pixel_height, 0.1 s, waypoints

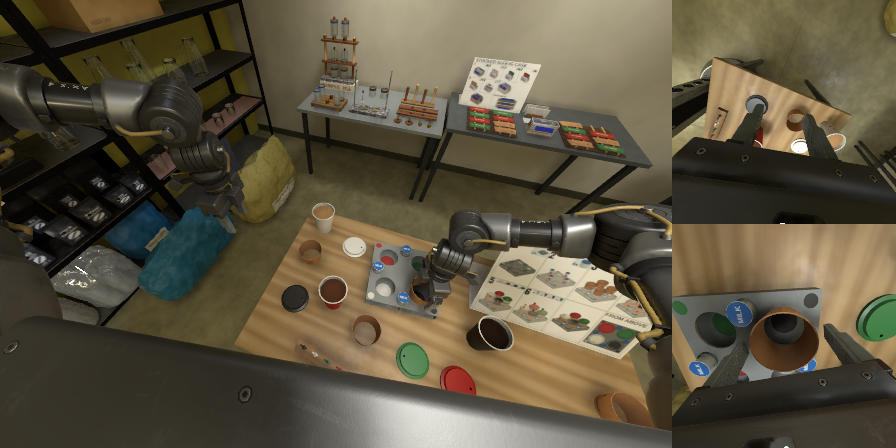R 281 685 265, 0 100 0, -7 0 -100, 106. L -265 467 371, 0 100 0, 18 0 98, 55. Base. Camera 777, 0 80 61, 100 0 0

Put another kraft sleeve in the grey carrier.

R425287099500499501500 L236218310500498500500 B501500500
